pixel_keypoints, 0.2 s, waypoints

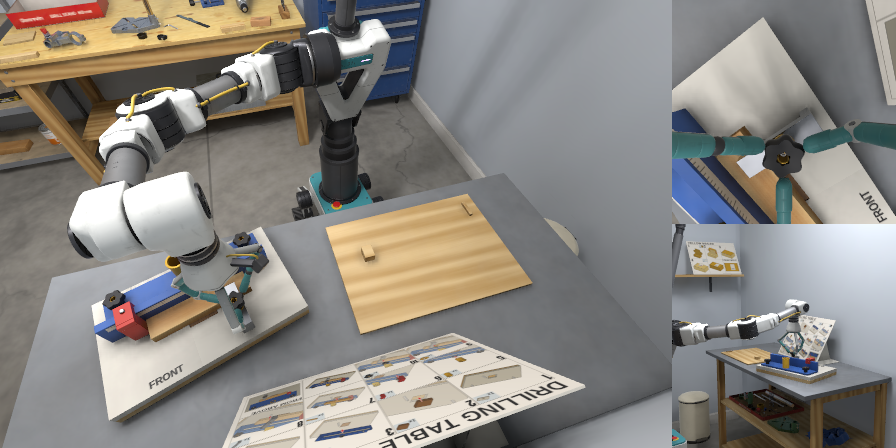R -191 159 615, 1 60 80, -55 67 -50, 39, tips 0 -26 167, 23 13 168, -23 13 168. Base. Camera 654, -2 -61 -79

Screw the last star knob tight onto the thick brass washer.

R383579508407605505395639508t500504500i496498500m504498500
